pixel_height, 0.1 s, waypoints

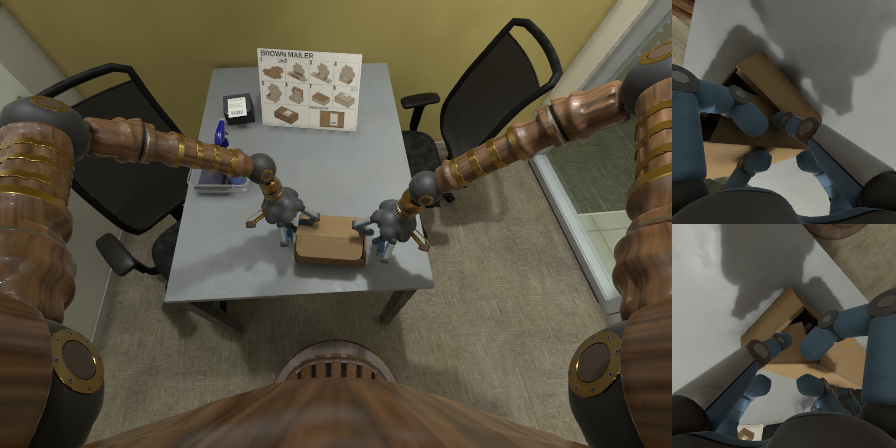R 126 871 409, -32 95 -4, -94 -31 9, 14, tips 0 0 179, 34 0 132, 0 34 132, -35 0 132. L -135 916 469, 23 96 -15, -97 23 4, 9, tips 0 -5 176, 35 0 132, 0 -34 132, -34 0 132. Base. Head 0 62. Camera 1006, 0 88 47, 100 0 0

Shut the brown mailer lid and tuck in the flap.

R376240142499500500499t500501500i500500500m500500500r500500500 L295229085500500501511t500513507i500500500m500501501r501500501 B500500500 E501500
